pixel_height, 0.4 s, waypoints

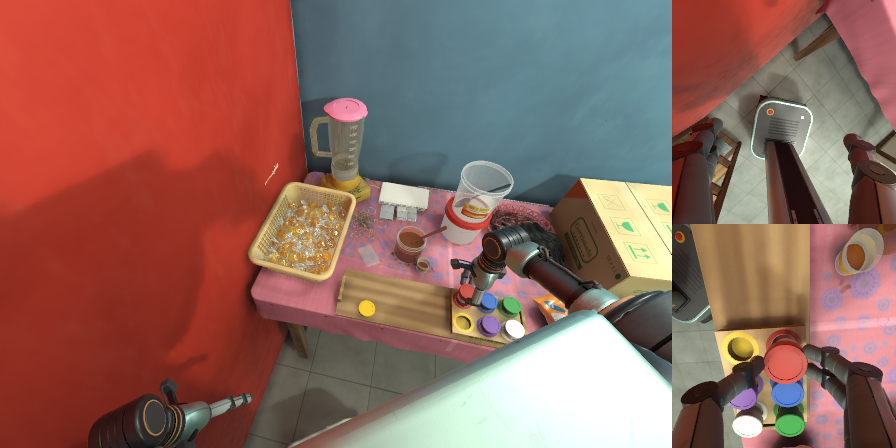R 369 777 372, 0 100 0, 22 0 98, 40, tips 0 -29 145, 12 28 146, -12 29 147. L -249 733 63, 15 98 12, 83 -19 52, 126, tips 0 75 145, 12 -74 147, -12 -74 147. Base. Camera 863, 0 79 62, 100 0 0

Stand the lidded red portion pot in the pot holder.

R466293071500500500485t500529488i500478493m500476493 L213421130 B500500500
